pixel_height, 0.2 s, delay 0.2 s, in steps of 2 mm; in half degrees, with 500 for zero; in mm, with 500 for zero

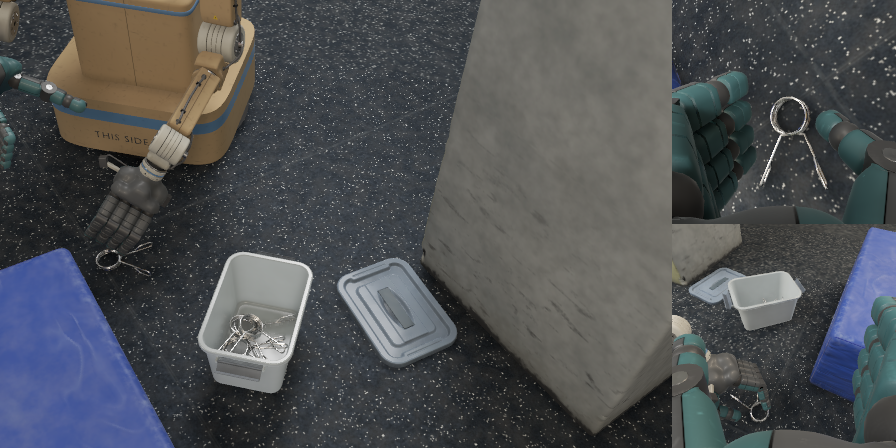R -527 998 1171, 76 41 -50, -53 -5 -85, 156, tips 0 -96 181, 43 93 184, 14 93 184, -14 93 184, -43 93 184. L -440 1354 1216, -53 79 -31, -6 33 94, 65, tips 0 47 181, 43 -44 184, 14 -44 184, -14 -44 184, -43 -44 184. Camera 1454, 5 73 68, 100 -8 0

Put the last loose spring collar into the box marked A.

R039123228500500500500 L106236040500499500501t500501500i500499500m500499500r500499500l500499500
